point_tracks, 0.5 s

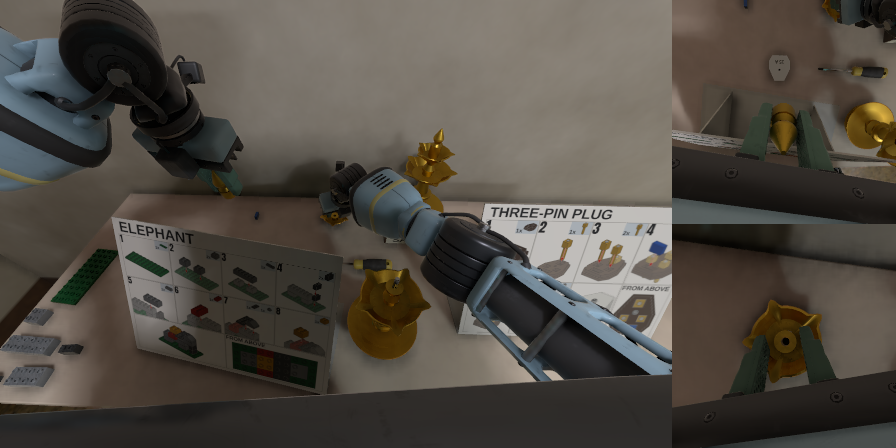R -3 -38 784, -16 28 95, 94 -26 24, 32. L -179 -63 412, 7 44 90, 97 19 -17, 25. Base. Head -3 49. Camera 598, 0 -66 -75
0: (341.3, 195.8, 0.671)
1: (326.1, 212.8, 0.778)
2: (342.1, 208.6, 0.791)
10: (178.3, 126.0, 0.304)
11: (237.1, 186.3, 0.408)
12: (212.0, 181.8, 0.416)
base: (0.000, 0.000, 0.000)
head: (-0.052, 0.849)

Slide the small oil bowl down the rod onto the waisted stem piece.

0: (341.0, 198.3, 0.681)
1: (326.0, 214.5, 0.789)
2: (341.8, 210.4, 0.801)
10: (177.8, 125.7, 0.304)
11: (229.8, 184.8, 0.409)
12: (218.7, 182.8, 0.413)
head: (-0.055, 0.849)
